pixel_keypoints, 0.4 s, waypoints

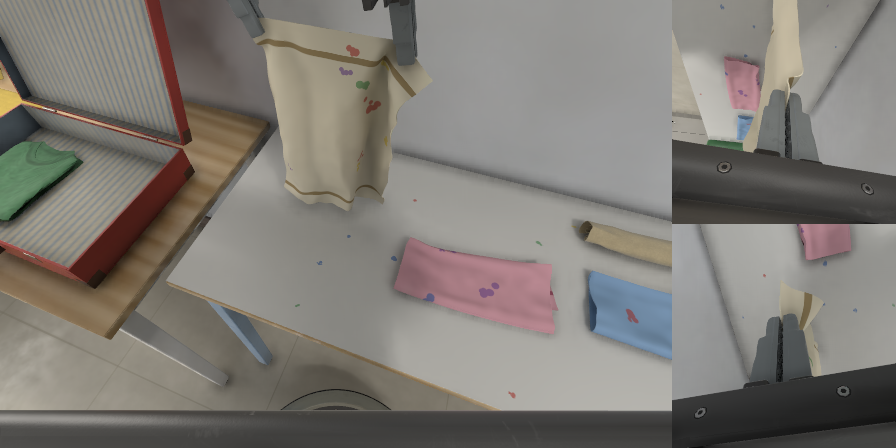R 87 -212 399, 27 58 77, -35 81 -48, 2. L -109 -271 440, 40 59 70, 35 -81 48, 2. Base. Head 0 55. Camera 567, 0 -57 -82

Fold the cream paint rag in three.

R558100500572234503567251497 L357093500423194502414208498 B500500500
